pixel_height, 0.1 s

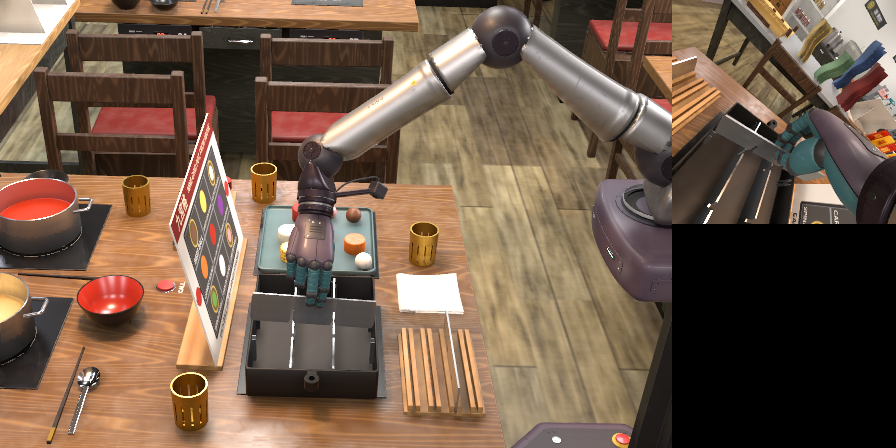R -8 916 1212, -9 99 -13, 1 -13 -99, 0, tips 14 39 123, 23 53 125, 6 53 124, -10 43 56, -22 42 51. Base. Camera 1060, 2 54 84, 100 -3 0

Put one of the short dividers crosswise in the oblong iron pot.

R315299141500502502500t500511496i499493497m500495497r500500500l501499501
